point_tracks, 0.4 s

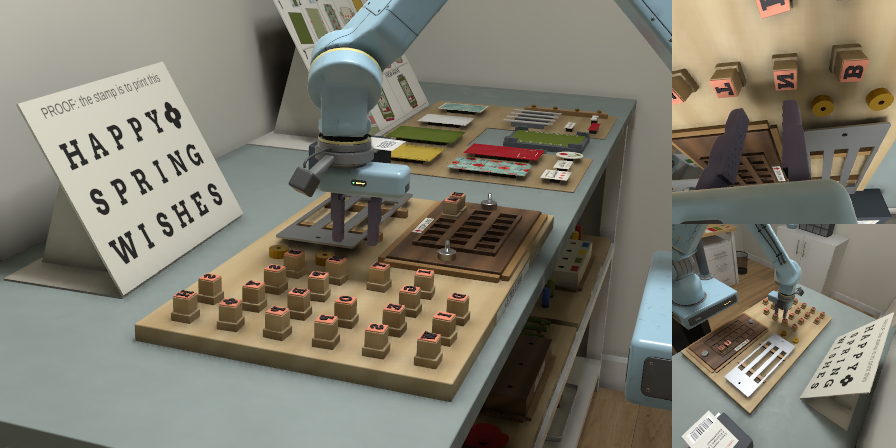R 9 9 1216, -1 95 31, -95 -11 28, 32. Camera 1287, 2 -95 -31
0: (343.7, 134.3, 1.178)
1: (362.6, 232.6, 1.208)
2: (321.8, 228.0, 1.223)

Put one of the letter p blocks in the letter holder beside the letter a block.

0: (310.7, 151.2, 1.127)
1: (331.0, 253.4, 1.158)
2: (288.5, 248.4, 1.171)
